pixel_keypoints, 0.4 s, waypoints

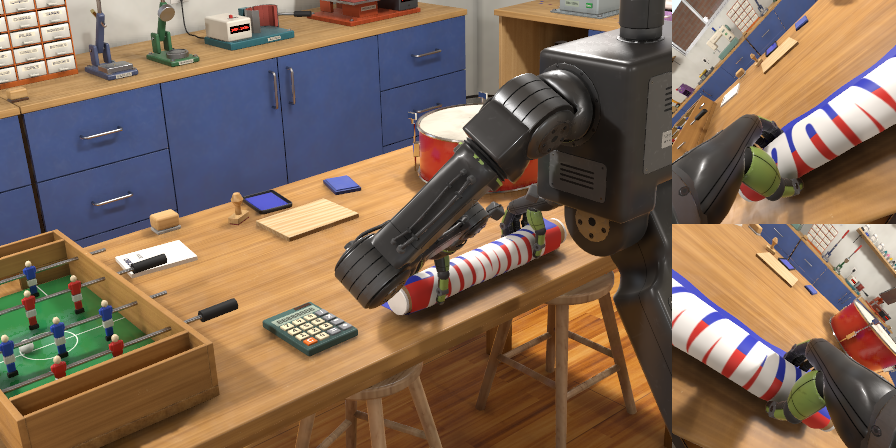R 382 44 1936, 2 90 43, -63 -32 71, 54, tips 16 11 125, 22 79 125, 4 80 125, -13 80 122, -27 79 109. L 168 124 1789, 1 90 43, 63 33 -71, 53, tips 17 -9 124, 21 -76 125, 4 -77 125, -12 -79 122, -26 -79 109. Base. Camera 851, -6 -92 -39

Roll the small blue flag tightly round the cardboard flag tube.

R674445516695530503674527501t499515498i500496500m500496499r500497500l499497500 L575505517596598502575594500t498486499i500505499m500503499r500502500l499503500 B500500500
